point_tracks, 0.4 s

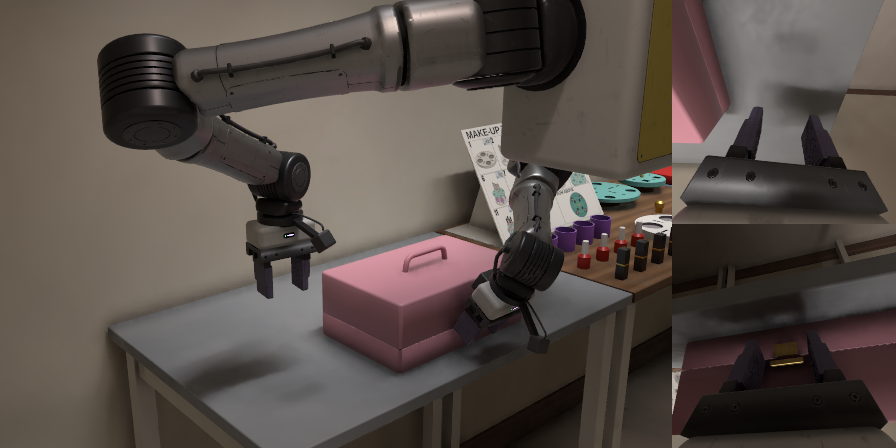R 237 171 1246, -35 66 66, -77 20 -60, 54. L -83 92 1156, 1 95 30, -86 16 -49, 50. Base. Camera 580, -1 -96 -29
0: (513.1, 281.4, 1.167)
1: (491.0, 319.2, 1.268)
2: (462.0, 331.5, 1.224)
10: (279.0, 208.3, 1.120)
11: (261.4, 287.2, 1.139)
12: (301.3, 278.1, 1.173)
base: (0.000, 0.000, 0.000)

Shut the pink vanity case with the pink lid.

0: (519.1, 264.0, 1.155)
1: (497.6, 305.4, 1.255)
2: (468.6, 317.3, 1.210)
10: (279.1, 208.5, 1.120)
11: (261.5, 287.4, 1.138)
12: (301.4, 278.3, 1.173)
